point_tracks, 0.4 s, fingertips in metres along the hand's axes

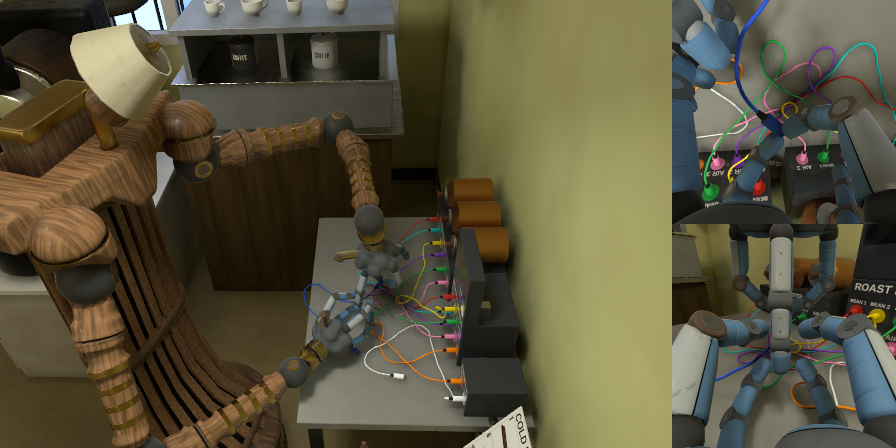R 74 241 1605, 66 -55 52, 59 80 10, 54, tips 0 -38 179, 36 0 179, 0 36 179, -36 0 179. L 141 173 1648, 19 65 74, -73 -41 55, 5, tips 0 11 161, 117 0 177, 0 -14 162, -115 0 177. Base. Camera 1328, -5 -77 -64
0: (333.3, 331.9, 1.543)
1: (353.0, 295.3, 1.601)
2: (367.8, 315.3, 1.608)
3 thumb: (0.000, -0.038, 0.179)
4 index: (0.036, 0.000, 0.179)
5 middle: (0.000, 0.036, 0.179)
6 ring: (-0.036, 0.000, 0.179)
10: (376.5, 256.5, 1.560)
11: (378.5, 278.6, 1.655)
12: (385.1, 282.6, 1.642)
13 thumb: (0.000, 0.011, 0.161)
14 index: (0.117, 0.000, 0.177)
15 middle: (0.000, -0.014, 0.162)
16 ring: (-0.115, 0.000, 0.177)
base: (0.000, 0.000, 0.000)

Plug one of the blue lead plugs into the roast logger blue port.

0: (345.5, 318.5, 1.566)
1: (366.0, 284.4, 1.623)
2: (378.0, 300.4, 1.629)
3 thumb: (0.000, -0.031, 0.180)
4 index: (0.028, 0.000, 0.179)
5 middle: (0.000, 0.027, 0.179)
6 ring: (-0.027, 0.000, 0.179)
10: (376.5, 256.4, 1.560)
11: (379.2, 279.0, 1.654)
12: (384.4, 282.1, 1.643)
13 thumb: (0.000, -0.010, 0.140)
14 index: (0.116, 0.000, 0.177)
15 middle: (0.000, 0.020, 0.127)
base: (0.000, 0.000, -0.001)
